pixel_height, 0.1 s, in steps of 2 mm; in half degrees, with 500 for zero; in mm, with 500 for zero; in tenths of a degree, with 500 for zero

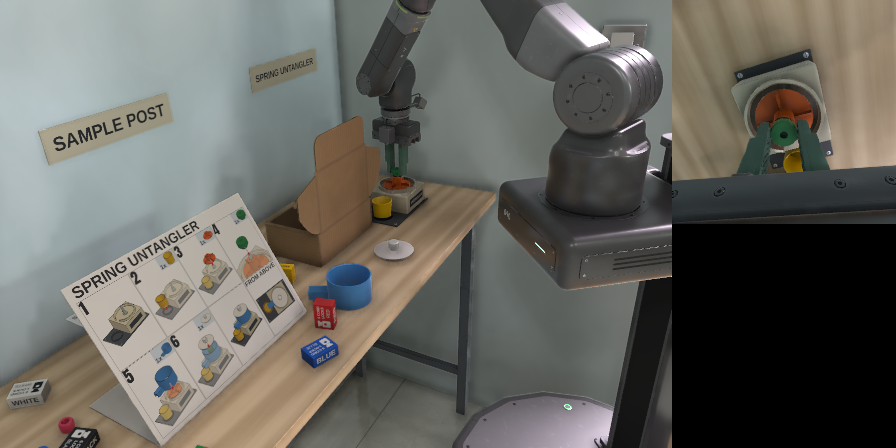R 115 477 1261, 0 100 0, 72 0 -69, 26. Base. Camera 1321, -3 44 90, 100 7 0

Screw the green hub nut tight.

R396168422500554500493 B500500500
